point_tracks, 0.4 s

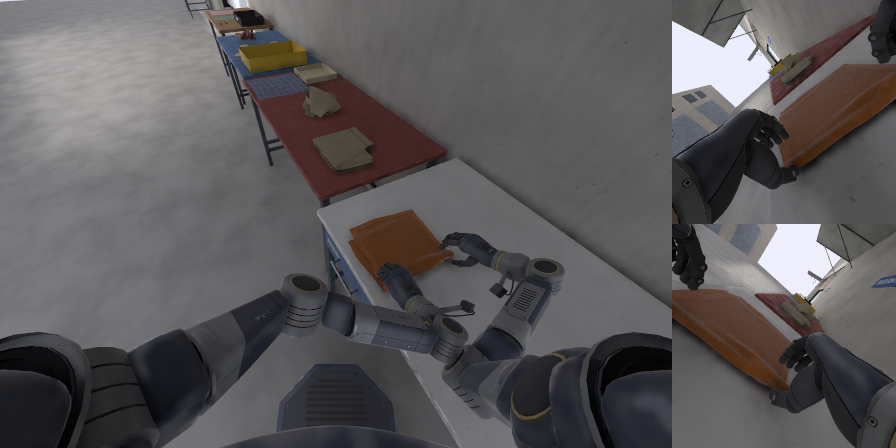R 372 99 732, -23 30 93, -53 -84 14, 43, tips 15 18 124, 21 76 125, 4 76 125, -13 77 121, -28 78 109. L 173 174 678, -14 25 96, 30 93 -20, 43, tips 15 -18 124, 21 -76 125, 4 -76 125, -13 -76 122, -27 -79 109. Base. Head 0 52. Camera 1482, 0 -62 -78
0: (479.3, 245.8, 0.621)
1: (454.7, 261.7, 0.728)
2: (443.1, 245.1, 0.737)
3: (0.015, 0.018, 0.124)
4: (0.021, 0.076, 0.125)
5: (0.004, 0.076, 0.125)
6: (-0.013, 0.077, 0.121)
7: (-0.028, 0.078, 0.109)
10: (410.4, 280.5, 0.563)
11: (396.0, 291.1, 0.671)
12: (388.6, 270.5, 0.684)
13: (0.015, -0.018, 0.124)
14: (0.021, -0.076, 0.125)
15: (0.004, -0.076, 0.125)
16: (-0.013, -0.076, 0.122)
17: (-0.027, -0.079, 0.109)
base: (0.000, 0.000, 0.000)
head: (0.000, 0.900)

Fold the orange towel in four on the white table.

0: (479.3, 242.9, 0.618)
1: (455.7, 260.7, 0.724)
2: (442.5, 242.1, 0.734)
3: (0.015, 0.014, 0.124)
4: (0.021, 0.080, 0.125)
5: (0.004, 0.080, 0.125)
6: (-0.013, 0.081, 0.121)
7: (-0.028, 0.082, 0.109)
10: (410.5, 277.1, 0.560)
11: (396.1, 289.0, 0.667)
12: (388.6, 268.3, 0.681)
13: (0.015, -0.018, 0.125)
15: (0.004, -0.076, 0.126)
head: (-0.002, 0.900)
